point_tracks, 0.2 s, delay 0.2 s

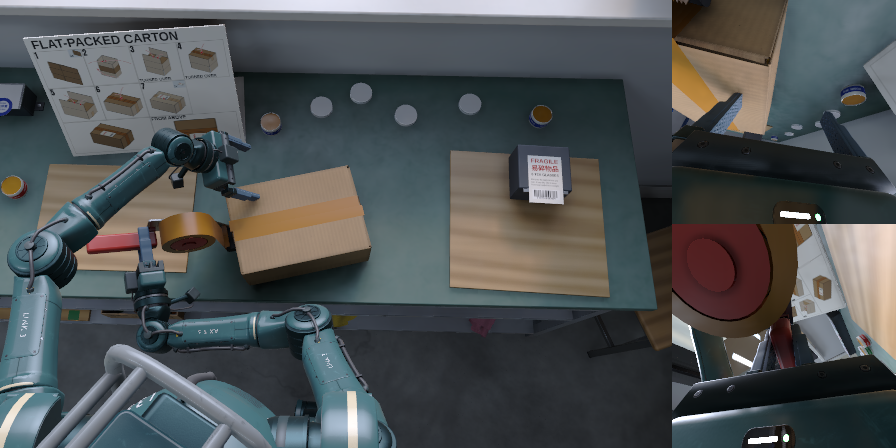R -392 24 1143, -24 -92 30, -39 37 84, 22. L -191 -114 1228, 56 15 82, -20 -93 31, 110. Base. Camera 1265, 0 -30 -95
0: (149.9, 291.7, 1.107)
1: (142.9, 231.2, 1.126)
2: (140.8, 238.6, 1.161)
10: (206.5, 157.3, 1.131)
11: (243.0, 144.3, 1.249)
12: (252.3, 197.9, 1.208)
base: (0.000, 0.000, 0.000)

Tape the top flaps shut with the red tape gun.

0: (139.1, 290.7, 1.089)
1: (132.4, 231.1, 1.117)
2: (131.8, 234.7, 1.134)
10: (207.4, 158.5, 1.134)
11: (243.1, 145.0, 1.252)
12: (252.6, 198.8, 1.213)
